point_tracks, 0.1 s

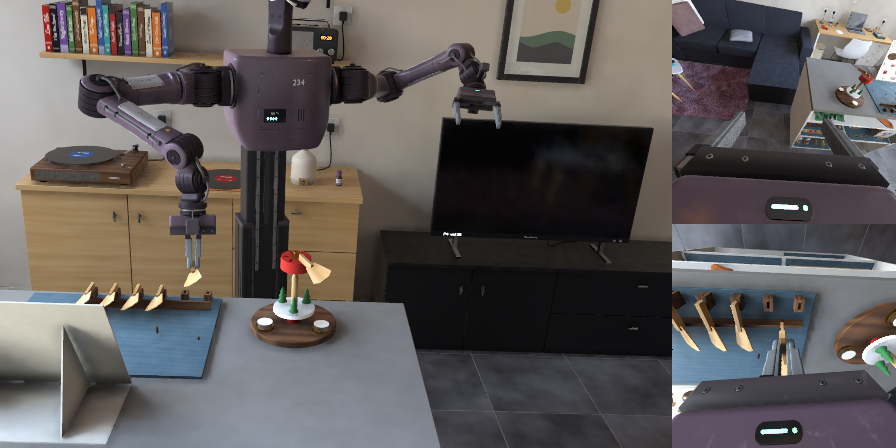R -353 98 1733, 0 100 7, 99 -1 17, 7. L 421 -303 2062, -4 80 -60, -99 -9 -6, 110. Base. Camera 855, 5 -93 -36
0: (192.1, 214.2, 1.725)
1: (187.2, 262.6, 1.731)
2: (198.3, 262.4, 1.735)
10: (474.1, 92.6, 2.134)
11: (455.8, 118.2, 2.058)
12: (499.0, 122.6, 2.066)
base: (0.000, 0.000, 0.000)

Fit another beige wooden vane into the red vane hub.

0: (204.7, 200.4, 1.698)
1: (203.5, 249.6, 1.705)
2: (211.7, 249.0, 1.712)
10: (474.5, 92.8, 2.133)
11: (456.2, 118.4, 2.057)
12: (499.5, 122.9, 2.065)
